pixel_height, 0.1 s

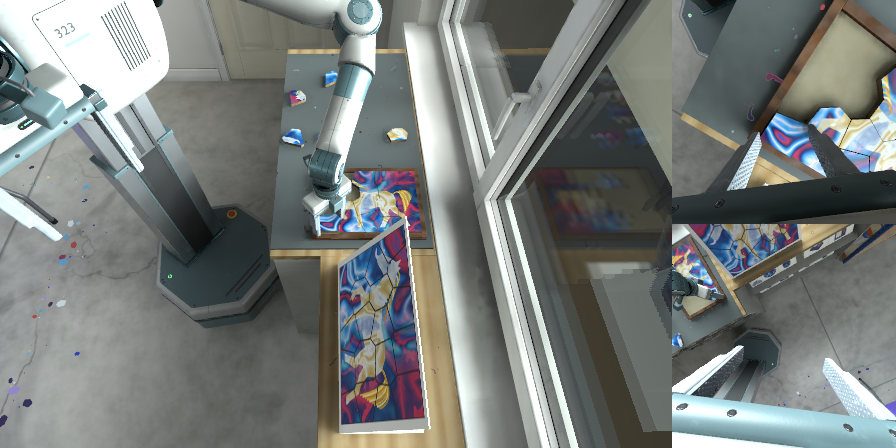R -336 443 300, 0 100 0, -58 0 -81, 128. L -23 963 555, 0 100 0, 75 0 67, 75. Base. Camera 1004, 0 87 50, 100 0 0

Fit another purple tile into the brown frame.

R092194561500500500500 L327222041500500500515 B500500500
